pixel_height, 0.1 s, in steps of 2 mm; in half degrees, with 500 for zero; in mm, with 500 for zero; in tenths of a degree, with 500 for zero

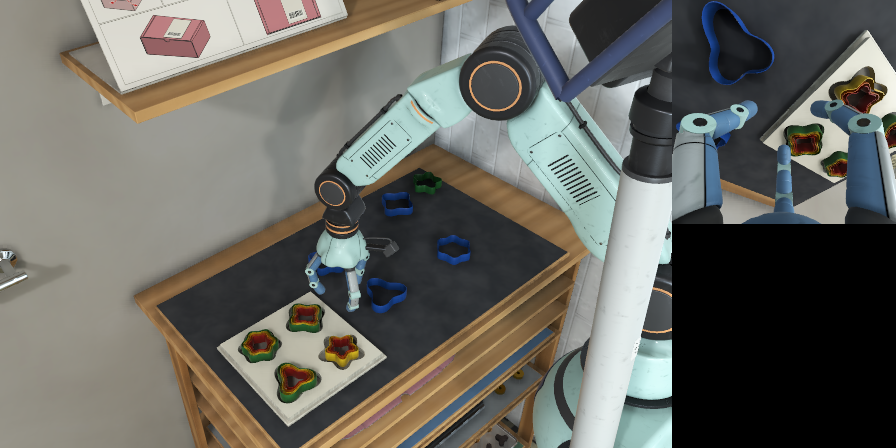R -11 885 918, -1 100 -1, -64 -2 -76, 69, tips 0 -43 147, 37 21 147, -37 21 147. Base. Camera 1823, -2 62 79, 100 3 0

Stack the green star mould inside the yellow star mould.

R354272469501511499501t500500500i501500500m499500500 B500500500
